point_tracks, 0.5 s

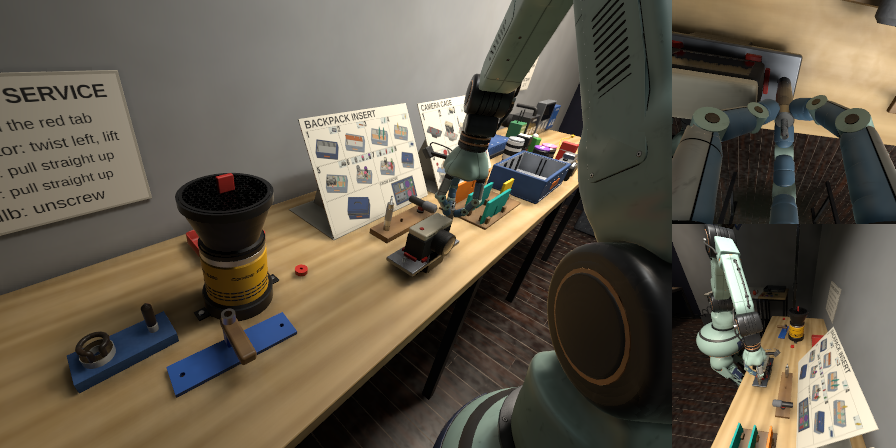R 272 -34 740, -8 84 54, 92 -14 36, 10, tips 0 -13 145, 12 7 146, -11 6 146. Base. Camera 1278, 7 -84 -53
0: (466.7, 160.0, 0.675)
1: (446.1, 209.4, 0.734)
2: (456.2, 207.8, 0.745)
3: (0.000, -0.013, 0.145)
4: (0.012, 0.007, 0.146)
5: (-0.011, 0.006, 0.146)
base: (0.000, 0.000, 0.000)

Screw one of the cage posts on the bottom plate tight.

0: (466.6, 159.7, 0.675)
1: (442.7, 205.0, 0.750)
2: (460.3, 211.6, 0.729)
3: (0.000, 0.012, 0.129)
4: (-0.019, -0.011, 0.120)
5: (0.020, -0.012, 0.119)
